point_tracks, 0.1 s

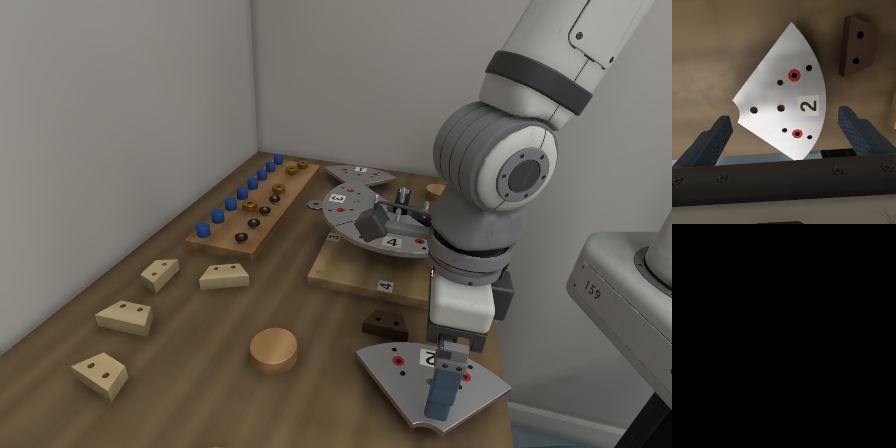R 108 140 413, -5 86 51, 23 -48 84, 110. Base. Camera 388, 6 -86 -51
0: (461.7, 264.1, 0.352)
1: (436.3, 410.7, 0.358)
2: (438.2, 314.0, 0.468)
base: (0.000, 0.000, 0.000)

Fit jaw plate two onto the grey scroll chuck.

0: (456.4, 279.5, 0.358)
1: (431.3, 423.4, 0.364)
2: (434.7, 325.1, 0.473)
